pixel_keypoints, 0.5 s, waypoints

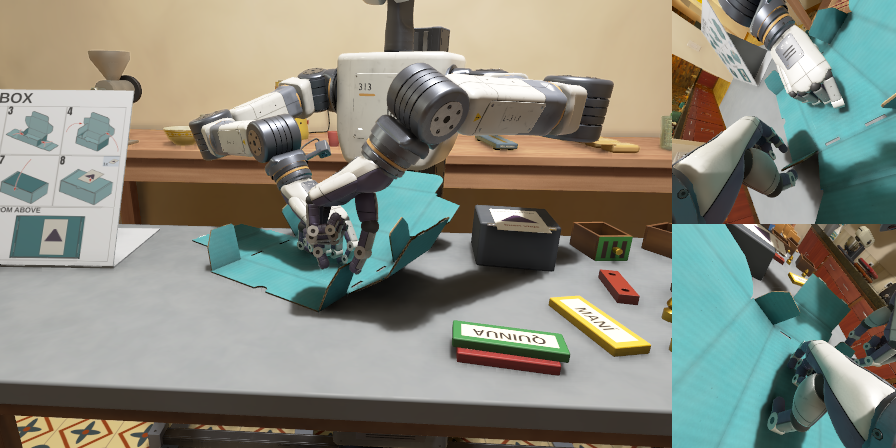R -17 62 748, -1 95 30, 76 21 -62, 29, tips 17 17 107, 16 79 107, 6 43 74, -10 41 66, -21 39 59. L 5 48 584, -5 99 10, 90 9 -42, 16, tips 15 -25 124, 15 -69 125, 6 -43 74, -10 -40 66, -22 -39 59. Base. Camera 287, 1 -95 -31

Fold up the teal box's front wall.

R491467508476562513500577511t499498500i499502505m499500500r500499500l501500500 L507423497512564498490559495t500500500i500500500m500500500r500501499l500500500 B500500500
